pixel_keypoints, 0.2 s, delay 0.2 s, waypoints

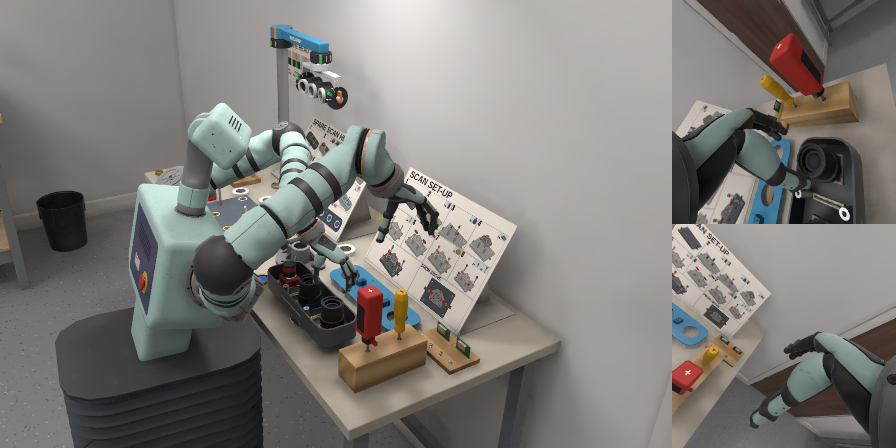R 125 16 1159, -1 89 46, 91 -18 38, 81, tips 13 -10 103, 18 89 104, 3 90 105. L -8 134 1448, -1 88 47, -97 -13 22, 63, tips 13 -1 105, 18 -77 106, 4 -77 106. Base. Camera 1746, 1 -89 -46

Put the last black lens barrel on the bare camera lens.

R572419502543519501591504501t500500500i500500500m500500500 L496518500477582501515591500t500500500i501501500m500500500 B503480519
